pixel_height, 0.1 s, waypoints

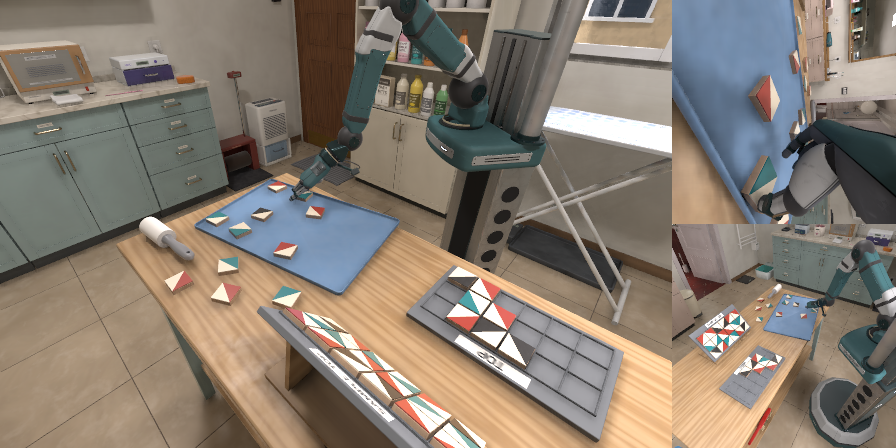R -120 525 914, -52 78 34, -55 0 -84, 39, tips 15 9 125, 15 84 126, 6 43 74. Base. Camera 554, 0 58 82, 100 1 0

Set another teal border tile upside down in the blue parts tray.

R296194029499500498499i500500500m500500498 B500500500
